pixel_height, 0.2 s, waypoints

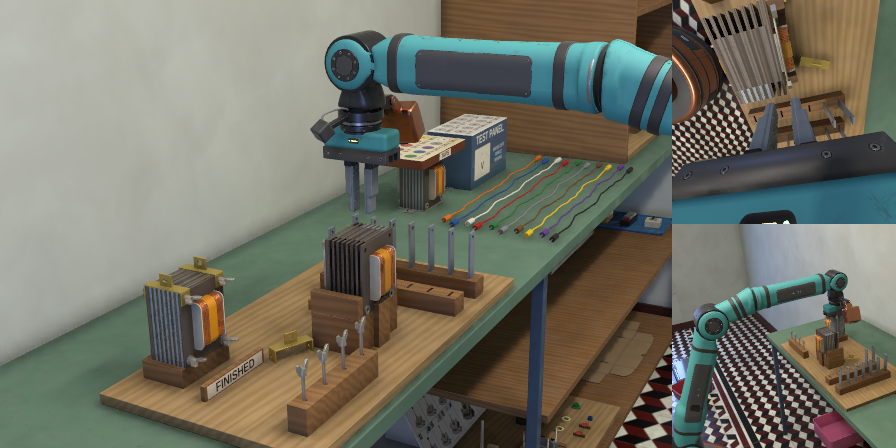R 29 434 1417, 0 100 0, -86 0 51, 18. Base. Camera 653, -1 31 95, 100 3 0

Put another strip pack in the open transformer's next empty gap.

R352198202500500500500 B500500500
